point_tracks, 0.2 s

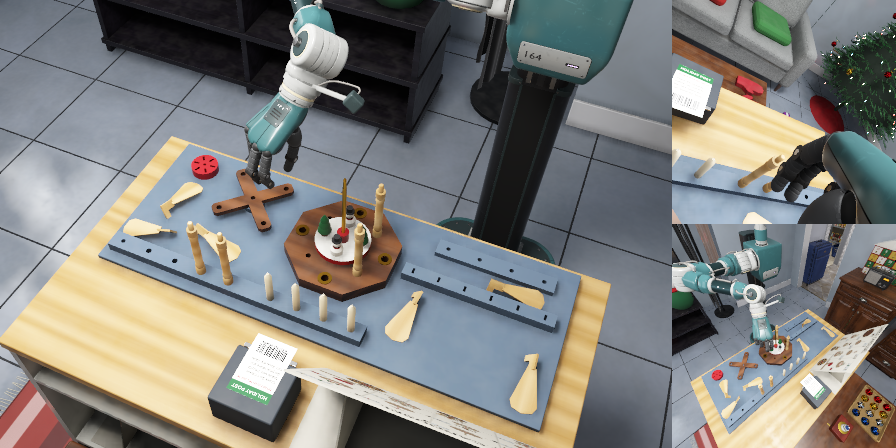R -101 -89 1214, -5 62 78, -72 52 -46, 33, tips 14 23 125, 24 70 125, 6 70 125, -10 40 66, -22 39 59. Base. Camera 1948, 1 -63 -78
0: (275.2, 120.3, 1.120)
1: (287.9, 164.1, 1.226)
2: (264.8, 178.9, 1.202)
3: (0.014, 0.023, 0.125)
4: (0.024, 0.070, 0.125)
5: (0.006, 0.070, 0.125)
6: (-0.010, 0.040, 0.066)
7: (-0.022, 0.039, 0.059)
base: (0.000, 0.000, 0.000)

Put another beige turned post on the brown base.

0: (239.8, 128.4, 1.116)
1: (255.7, 171.4, 1.223)
2: (231.9, 186.7, 1.198)
3: (0.015, 0.023, 0.125)
5: (0.006, 0.071, 0.125)
6: (-0.010, 0.041, 0.066)
7: (-0.021, 0.040, 0.059)
